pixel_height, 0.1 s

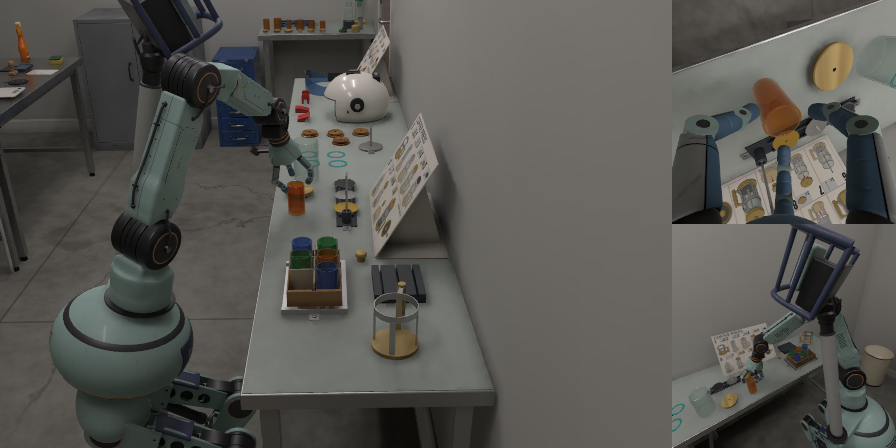R -130 770 1832, 22 93 31, 67 -37 64, 63, tips 0 -39 146, 34 20 147, -35 20 146. Base. Camera 878, -1 45 89, 100 1 0

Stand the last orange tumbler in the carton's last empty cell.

R294185088500500500501t500501500i500500500m500500500
